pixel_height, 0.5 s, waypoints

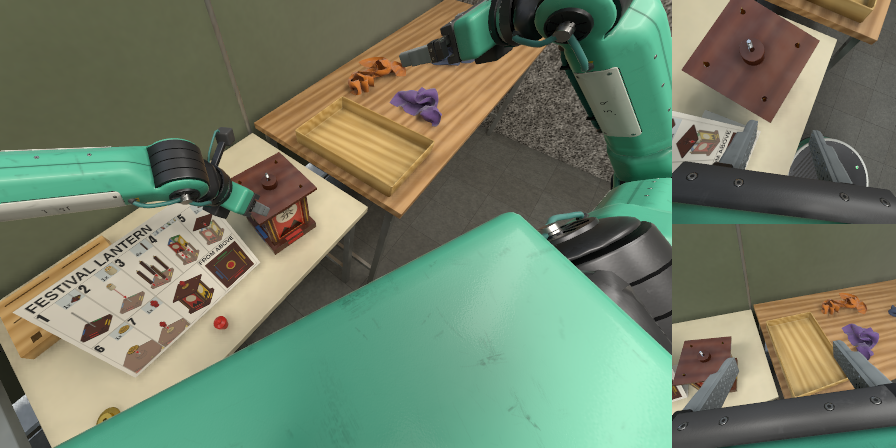R 160 206 482, -40 53 75, 79 -22 57, 110. L -187 478 355, 20 90 39, 88 1 -47, 60. Base. Camera 801, 0 84 54, 100 0 0

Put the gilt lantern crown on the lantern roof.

R434038593500500500500 L246216302502495499483
